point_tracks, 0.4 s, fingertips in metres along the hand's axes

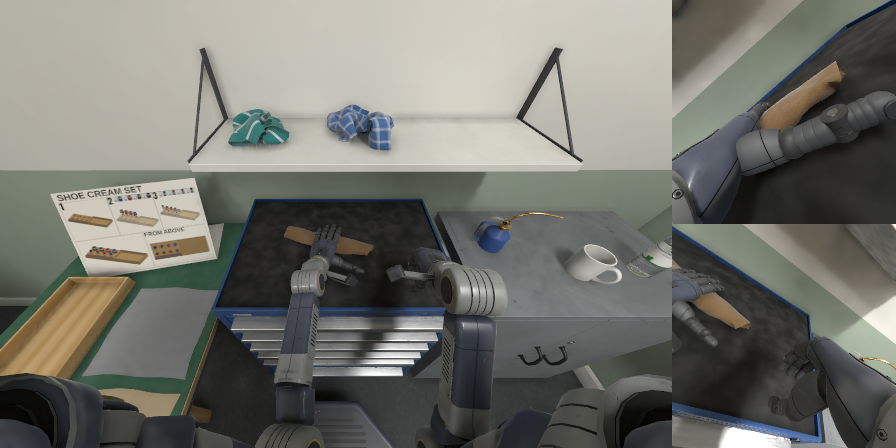R 195 135 562, -4 61 79, 18 -77 61, 38, tips 15 20 125, 21 73 125, 4 74 125, -12 74 121, -28 76 109. L -14 114 770, 9 36 93, -17 92 -34, 96, tips 122 -1 32, 26 -143 96, 4 -154 102, -18 -145 97, -40 -125 82. Base. Head 0 46. Camera 1549, 0 -70 -72
0: (430.5, 252.4, 0.467)
1: (413.1, 287.8, 0.544)
2: (412.3, 266.4, 0.580)
3 thumb: (0.015, 0.020, 0.125)
4 index: (0.021, 0.073, 0.125)
5 middle: (0.004, 0.074, 0.125)
6 ring: (-0.012, 0.074, 0.121)
7 little: (-0.028, 0.076, 0.109)
10: (326.7, 247.1, 0.658)
11: (327.8, 273.1, 0.750)
12: (333.9, 240.1, 0.789)
13 thumb: (0.122, -0.001, 0.032)
14 index: (0.026, -0.143, 0.096)
15 middle: (0.004, -0.154, 0.102)
16 ring: (-0.018, -0.145, 0.097)
17 little: (-0.040, -0.125, 0.082)
base: (0.000, 0.000, 0.000)
head: (0.002, 0.798)

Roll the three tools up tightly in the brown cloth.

0: (430.5, 252.4, 0.468)
1: (413.1, 287.8, 0.545)
2: (412.2, 266.4, 0.580)
6 ring: (-0.012, 0.073, 0.122)
10: (324.4, 246.9, 0.661)
11: (326.2, 273.2, 0.751)
12: (332.2, 240.4, 0.792)
13 thumb: (0.121, 0.000, 0.032)
14 index: (0.026, -0.144, 0.096)
15 middle: (0.004, -0.153, 0.102)
17 little: (-0.040, -0.123, 0.085)
